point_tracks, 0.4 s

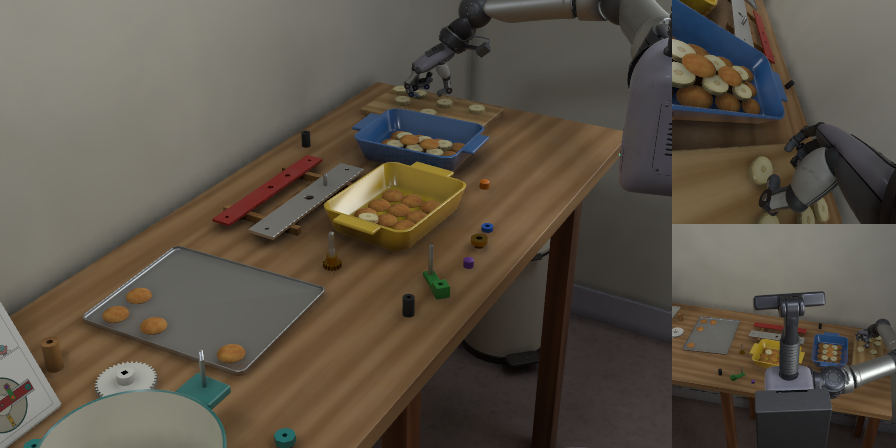R 193 -263 2010, 3 87 49, -99 8 -9, 23, tips 13 15 90, 14 64 92, 6 36 62, -8 34 55. Base. Camera 822, -3 -87 -49
0: (428.3, 41.7, 1.951)
1: (437.3, 96.3, 2.012)
2: (417.2, 97.8, 2.008)
3: (0.013, 0.015, 0.090)
4: (0.014, 0.064, 0.092)
5: (0.006, 0.036, 0.062)
6: (-0.008, 0.034, 0.055)
base: (0.000, 0.000, 0.000)

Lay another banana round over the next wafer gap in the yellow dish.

0: (428.4, 54.9, 1.963)
1: (438.7, 108.6, 2.024)
2: (416.0, 110.3, 2.020)
3: (0.013, 0.010, 0.090)
4: (0.013, 0.068, 0.091)
